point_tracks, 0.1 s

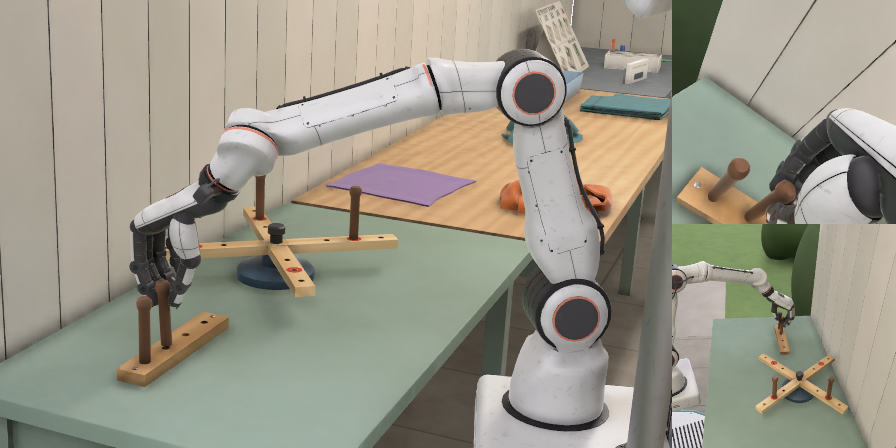R -266 110 1747, -4 95 29, -91 -16 38, 6, tips 20 51 176, 30 83 178, 6 73 176, -18 74 172, -40 77 155. Camera 1548, 4 -95 -30
0: (164.6, 219.9, 1.712)
1: (171.8, 294.9, 1.743)
2: (157.7, 291.9, 1.752)
3: (0.020, 0.051, 0.176)
4: (0.030, 0.083, 0.178)
5: (0.006, 0.073, 0.176)
6: (-0.018, 0.074, 0.172)
7: (-0.040, 0.077, 0.155)

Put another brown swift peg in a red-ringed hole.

0: (165.1, 201.9, 1.707)
1: (170.7, 277.0, 1.739)
2: (159.8, 274.7, 1.747)
3: (0.023, 0.063, 0.172)
4: (0.029, 0.072, 0.174)
5: (0.005, 0.073, 0.176)
